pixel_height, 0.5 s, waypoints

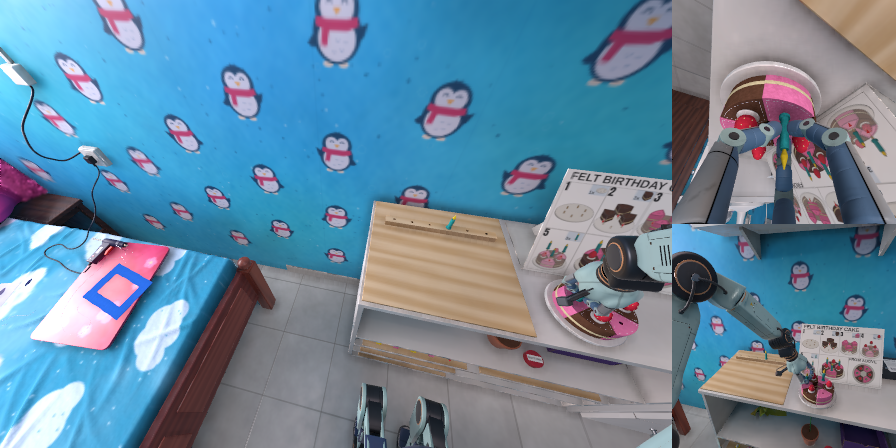R 610 527 217, 46 88 13, 17 -22 96, 8, tips 0 -11 146, 11 6 146, -10 6 146. Base. Camera 615, 0 77 64, 100 0 0

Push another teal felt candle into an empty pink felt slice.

R585295084500500500492t500507497i493495496m506496497 B500500500
